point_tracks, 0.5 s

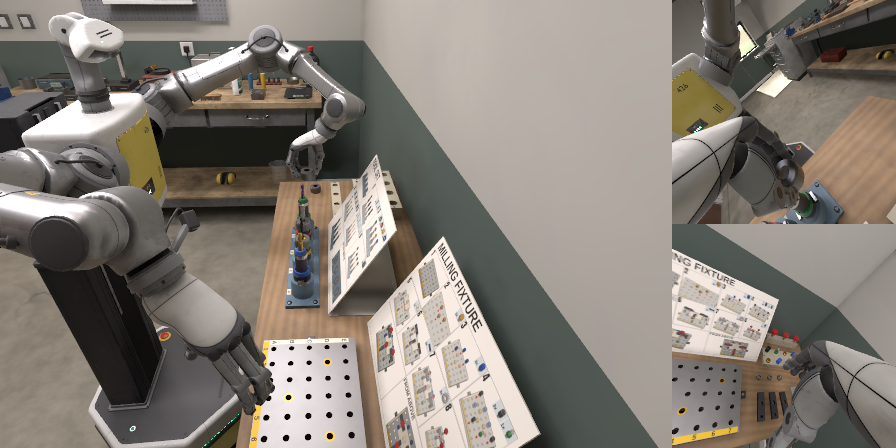R -145 192 511, -1 84 55, 86 28 -42, 104, tips 9 -10 133, 25 112 135, 7 113 135, -11 113 131. L -89 -162 1176, 0 83 55, 98 10 -15, 34, tips 14 -25 134, 26 -76 136, 7 -75 135, -11 -70 131. Base. Camera 735, 0 -84 -55
0: (211.1, 301.5, 0.445)
1: (193.9, 347.0, 0.537)
2: (262.6, 388.2, 0.485)
3: (0.009, -0.010, 0.133)
4: (0.025, 0.112, 0.135)
5: (0.007, 0.113, 0.135)
6: (-0.011, 0.113, 0.131)
10: (304.3, 132.6, 1.110)
11: (314.5, 171.0, 1.172)
12: (297.5, 169.6, 1.180)
13: (0.014, -0.025, 0.134)
14: (0.026, -0.076, 0.136)
15: (0.007, -0.075, 0.135)
16: (-0.011, -0.070, 0.131)
base: (0.000, 0.000, 0.000)

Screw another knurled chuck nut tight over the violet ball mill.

0: (211.0, 301.7, 0.445)
1: (193.8, 347.2, 0.537)
2: (262.6, 388.4, 0.485)
10: (299.1, 131.6, 1.072)
11: (307.6, 170.1, 1.141)
12: (294.6, 171.1, 1.135)
13: (0.015, -0.046, 0.129)
14: (0.023, -0.062, 0.132)
15: (0.007, -0.068, 0.133)
